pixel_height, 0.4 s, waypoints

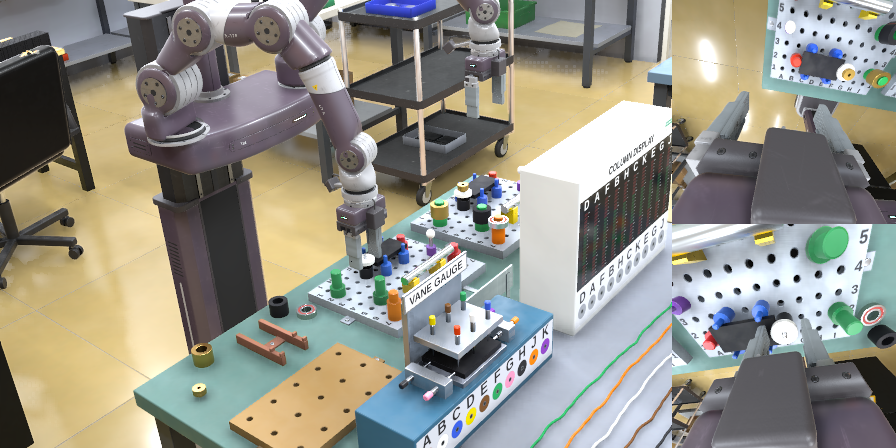R -20 828 1465, 0 100 0, -67 0 -74, 47. L 282 677 1856, 0 100 0, -67 0 -74, 94. Base. Camera 892, -4 46 89, 100 10 0

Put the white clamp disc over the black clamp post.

R360249085500500500500 L485104215500500500500 B500500500
